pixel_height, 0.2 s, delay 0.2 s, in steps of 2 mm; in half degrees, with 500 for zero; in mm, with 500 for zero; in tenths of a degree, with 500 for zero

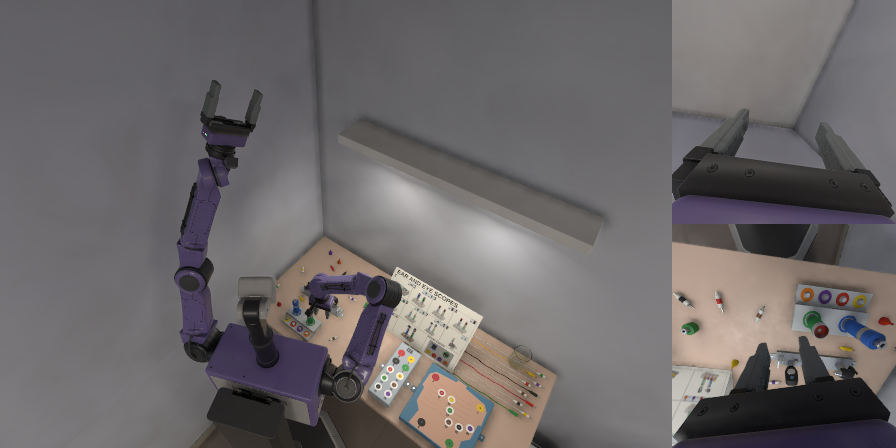R -67 1424 822, 0 100 0, -94 0 35, 41. L -223 417 794, 40 -87 27, 70 48 53, 94. Base. Camera 1577, -1 73 68, 100 1 0

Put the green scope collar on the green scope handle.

R337322063500472500500 L236091580 B500500500
